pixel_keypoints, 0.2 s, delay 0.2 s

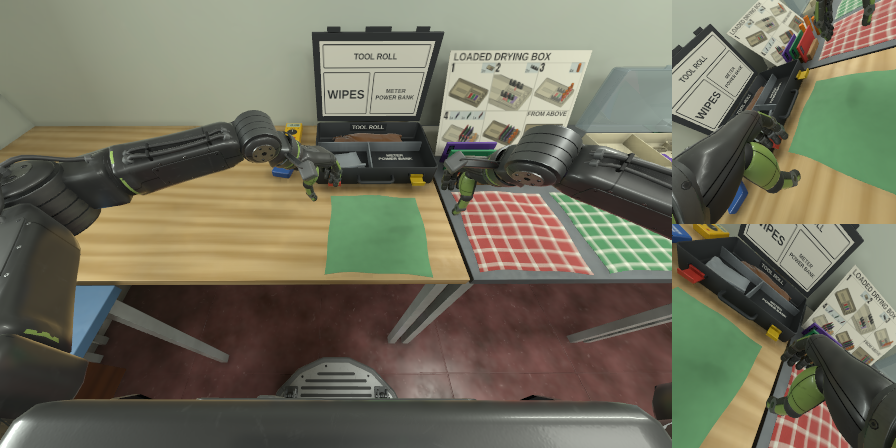R 265 -61 542, 0 59 81, 1 -81 59, 59, tips 15 9 124, 21 84 125, 4 84 125, -13 85 122, -28 86 109. L -29 -87 582, 8 57 82, -71 61 -35, 51, tips 15 -14 124, 21 -80 125, 4 -80 126, -13 -80 122, -28 -83 109. Base. Head 0 52. Camera 505, 0 -61 -79

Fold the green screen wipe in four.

R629407528610487528602451518t500501500i500500500m500500500r500499500l500500500 L484398497481473486497441508t500503500i500496500m500497500r500497500l500498500 B500500500
